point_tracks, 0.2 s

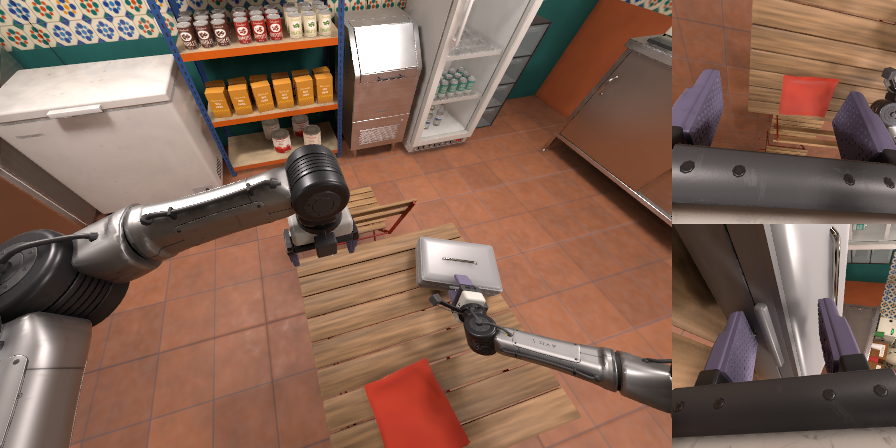R 383 195 753, 12 -46 88, 7 -88 -47, 53. L -25 45 453, 0 56 83, 96 -22 15, 94. Base. Camera 806, 0 -56 -83
0: (472.2, 316.1, 0.647)
1: (454.0, 294.2, 0.770)
2: (461.3, 276.3, 0.736)
10: (317.7, 207.7, 0.353)
11: (350.5, 240.2, 0.461)
12: (291.4, 254.3, 0.444)
base: (0.000, 0.000, 0.000)

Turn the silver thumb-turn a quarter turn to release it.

0: (474.0, 315.6, 0.643)
1: (455.6, 293.8, 0.766)
2: (462.9, 275.6, 0.732)
10: (318.2, 207.7, 0.353)
11: (350.9, 240.2, 0.461)
12: (291.9, 254.3, 0.444)
